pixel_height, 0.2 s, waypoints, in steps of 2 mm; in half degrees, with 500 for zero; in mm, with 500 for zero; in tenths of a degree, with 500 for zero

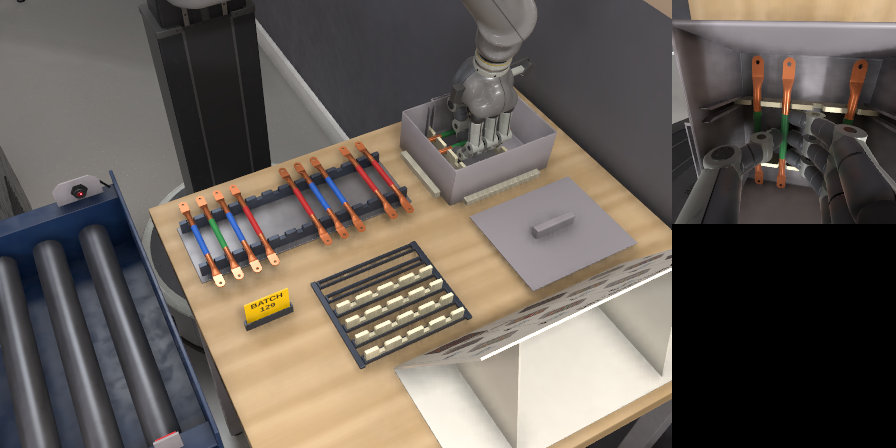R 238 842 948, -6 99 11, 45 12 -88, 4, tips 0 -14 175, 30 13 178, 0 13 177, -30 13 177. Base. Camera 1714, -1 75 66, 100 1 0

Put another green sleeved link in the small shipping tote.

R467137436500500500496t500506497i500496499m500497499r500497499 B501500500
